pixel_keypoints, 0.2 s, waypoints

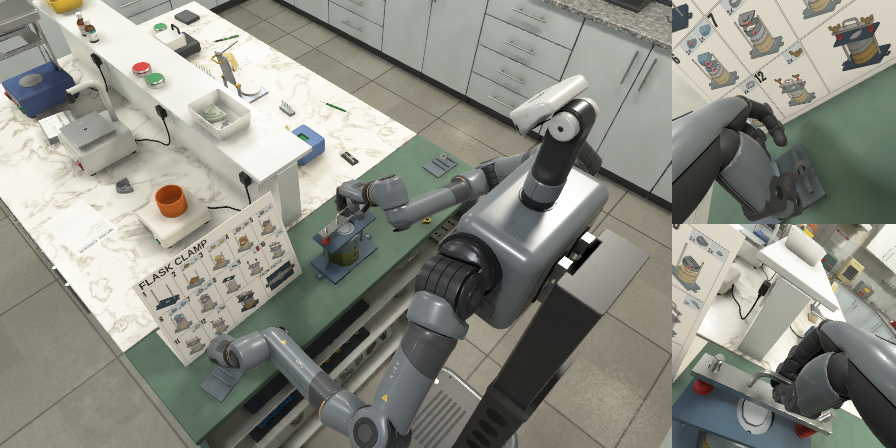R 25 -34 1404, -15 57 81, -62 -69 37, 0, tips 16 43 122, 24 52 124, 6 49 123, -14 42 57. L -270 351 1310, 0 63 78, 83 43 -35, 17, tips 17 -23 107, 26 -70 109, 6 -44 75, -13 -40 67. Base. Camera 2180, 0 -63 -78

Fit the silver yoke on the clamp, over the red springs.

R516440501511486500505476502t500490501i501508501m500510501r500498508 L387668500402706499389693501t500500500i500501500m500500500r500500500 B500500500
